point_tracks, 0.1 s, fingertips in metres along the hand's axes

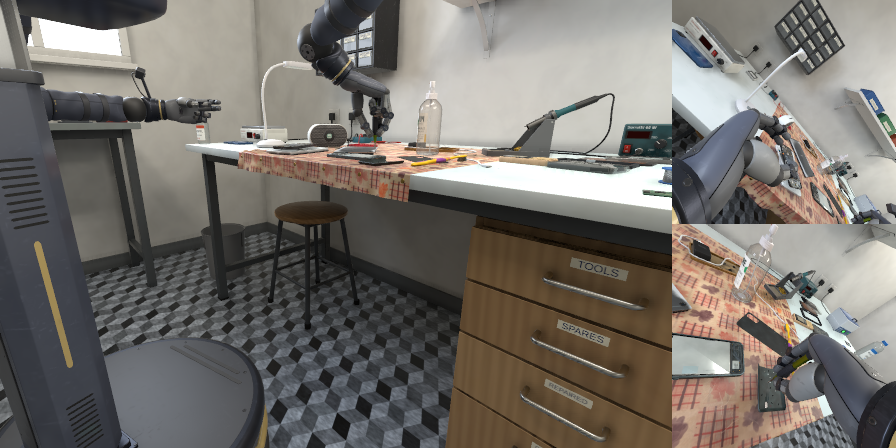R 88 -215 785, 17 93 34, 96 -23 15, 4, tips 15 36 124, 24 55 126, 6 55 125, -10 42 60, -22 40 54. L -382 -367 1049, 97 7 -23, -24 28 -93, 35, tips 15 -22 124, 24 -72 125, 6 -72 125, -10 -40 66, -22 -39 59. Base. Camera 856, 0 -96 -29
0: (365.9, 74.2, 0.745)
1: (368.3, 131.0, 0.783)
2: (378.1, 129.0, 0.787)
3 thumb: (0.015, 0.036, 0.124)
4 index: (0.024, 0.055, 0.126)
5 middle: (0.006, 0.055, 0.125)
6 ring: (-0.010, 0.042, 0.060)
7 little: (-0.022, 0.040, 0.054)
10: (177.6, 104.5, 1.076)
11: (205.8, 103.7, 1.023)
12: (216.2, 104.4, 1.074)
13 thumb: (0.015, -0.022, 0.124)
14 index: (0.024, -0.072, 0.125)
15 middle: (0.006, -0.072, 0.125)
16 ring: (-0.010, -0.040, 0.066)
17 little: (-0.022, -0.039, 0.059)
base: (0.000, 0.000, 0.000)

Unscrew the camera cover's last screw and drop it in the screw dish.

0: (368.4, 76.2, 0.738)
1: (371.7, 133.2, 0.776)
2: (380.2, 131.6, 0.777)
3 thumb: (0.015, 0.043, 0.122)
4 index: (0.023, 0.050, 0.124)
5 middle: (0.006, 0.053, 0.124)
6 ring: (-0.010, 0.042, 0.059)
7 little: (-0.022, 0.041, 0.053)
10: (177.6, 104.5, 1.077)
11: (205.9, 103.7, 1.023)
12: (216.2, 104.4, 1.074)
13 thumb: (0.016, -0.022, 0.124)
14 index: (0.024, -0.071, 0.125)
17 little: (-0.021, -0.039, 0.059)
